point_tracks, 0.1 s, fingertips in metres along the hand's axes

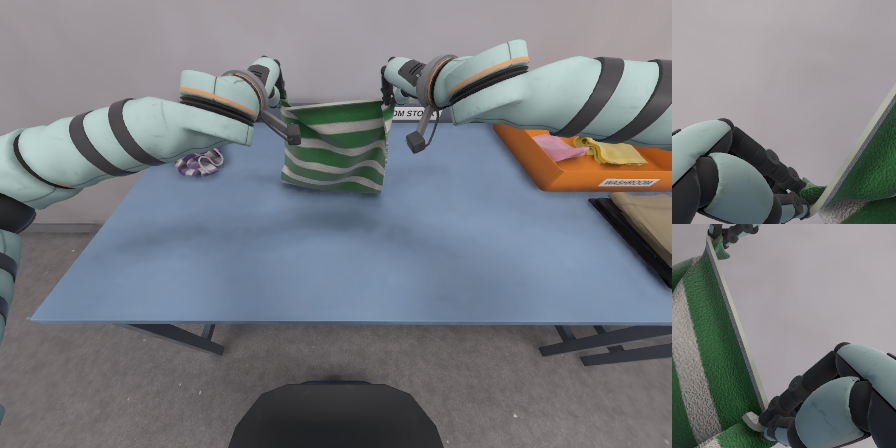R 100 -237 424, 0 -9 100, -62 -78 -7, 0, tips 11 34 104, 18 37 104, 3 43 106. L -108 -237 423, 0 -9 100, -13 99 9, 0, tips 12 -32 105, 19 -44 106, 4 -41 106. Base. Head 0 40. Camera 1277, 0 -60 -80
0: (409.0, 56.0, 0.305)
1: (391.2, 101.9, 0.425)
2: (384.8, 93.3, 0.424)
3 thumb: (0.011, 0.034, 0.104)
4 index: (0.018, 0.037, 0.104)
5 middle: (0.003, 0.043, 0.106)
10: (255.3, 56.1, 0.303)
11: (277.3, 103.0, 0.424)
12: (278.4, 92.0, 0.422)
13 thumb: (0.012, -0.032, 0.105)
14 index: (0.019, -0.044, 0.106)
15 middle: (0.004, -0.041, 0.106)
base: (0.000, 0.000, 0.000)
head: (-0.001, 0.701)

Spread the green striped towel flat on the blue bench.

0: (407.6, 51.8, 0.314)
1: (390.6, 97.8, 0.434)
2: (384.4, 89.2, 0.433)
3 thumb: (0.018, 0.072, 0.080)
4 index: (0.013, 0.014, 0.089)
5 middle: (0.004, 0.027, 0.097)
10: (258.1, 51.8, 0.313)
11: (278.7, 98.6, 0.434)
12: (279.8, 87.8, 0.432)
13 thumb: (0.018, -0.072, 0.080)
14 index: (0.014, -0.015, 0.089)
15 middle: (0.005, -0.027, 0.097)
base: (-0.015, 0.001, 0.000)
head: (-0.002, 0.701)
